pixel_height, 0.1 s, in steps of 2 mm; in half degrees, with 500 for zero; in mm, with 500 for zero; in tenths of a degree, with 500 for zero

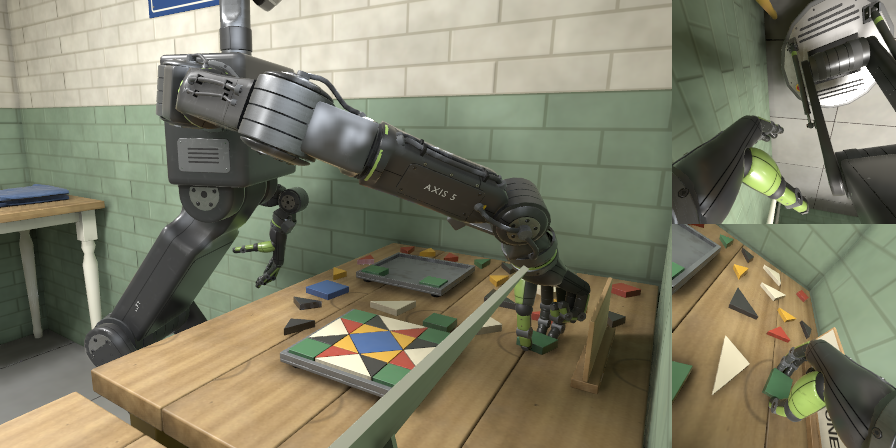R 293 298 641, 0 100 0, 80 -1 59, 38, tips 15 19 125, 24 72 126, 6 72 126, -10 40 66, -21 39 59. L -233 380 1229, -89 46 1, -45 -87 -21, 96, tips 15 12 123, 21 -106 124, 4 -106 125, -13 -107 122, -28 -104 102. Base. Camera 1135, 0 21 98, 100 0 0

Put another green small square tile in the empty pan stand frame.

R537334418500500500483t501513497i499494498m500495498r500500497l500500497 L248266378500500500500 B500500500
